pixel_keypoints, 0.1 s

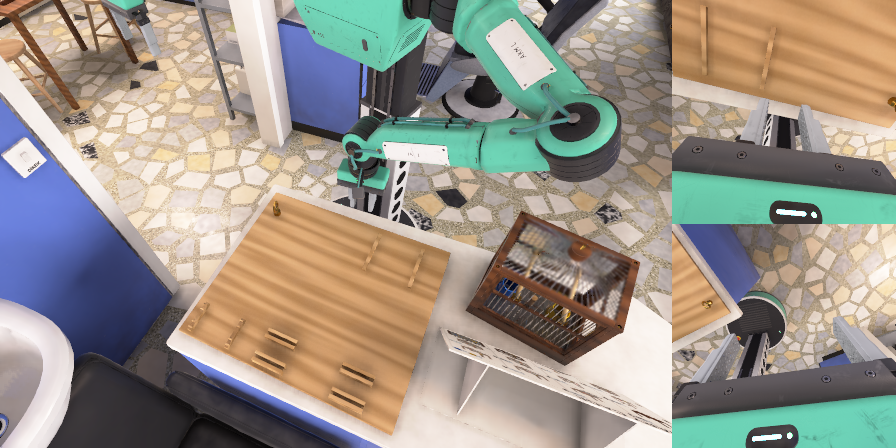R -467 -437 899, 2 58 81, -76 -52 39, 110. L 65 -51 935, 3 59 81, -94 -26 23, 36. Base. Camera 930, -2 -59 -81

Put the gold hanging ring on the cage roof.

R280147500321240500290214500 L505415533495461529517468531 B500500500
